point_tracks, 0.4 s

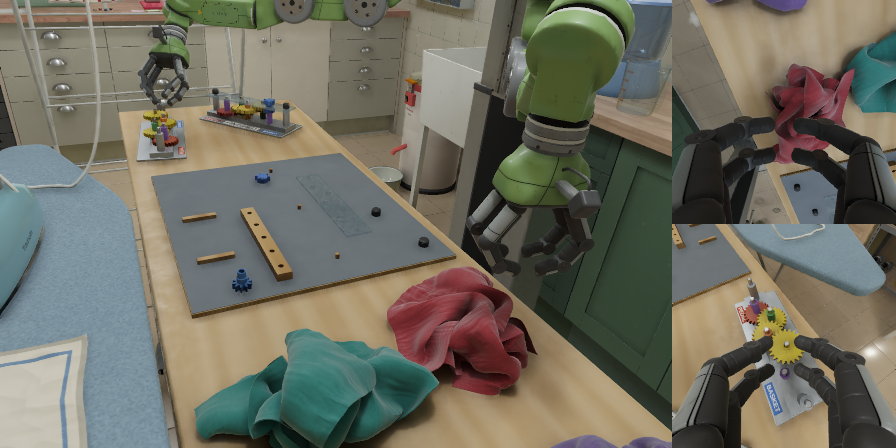R -425 -310 1237, -12 96 -25, -99 -10 9, 22, tips 18 -19 147, 18 19 147, -18 19 147, -18 -19 147. L 214 50 598, -5 87 49, -99 1 -10, 17, tips 18 16 131, 18 -16 131, -18 -16 130, -18 16 130. Base. Camera 454, 4 -87 -49
0: (169.6, 51.5, 1.267)
1: (167.8, 95.6, 1.236)
2: (151.0, 94.2, 1.239)
3: (0.018, -0.019, 0.147)
4: (0.018, 0.019, 0.147)
5: (-0.018, 0.019, 0.147)
6: (-0.018, -0.019, 0.147)
10: (543.3, 171.2, 0.539)
11: (503.1, 265.8, 0.596)
12: (533.1, 265.4, 0.599)
13: (0.018, 0.016, 0.131)
14: (0.018, -0.016, 0.131)
15: (-0.018, -0.016, 0.130)
16: (-0.018, 0.016, 0.130)
base: (0.000, 0.000, 0.000)

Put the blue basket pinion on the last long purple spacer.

0: (173.2, 47.5, 1.208)
1: (170.7, 93.7, 1.176)
2: (153.0, 92.1, 1.181)
4: (0.018, 0.020, 0.146)
10: (543.5, 171.6, 0.538)
11: (503.1, 266.1, 0.596)
12: (533.2, 265.7, 0.599)
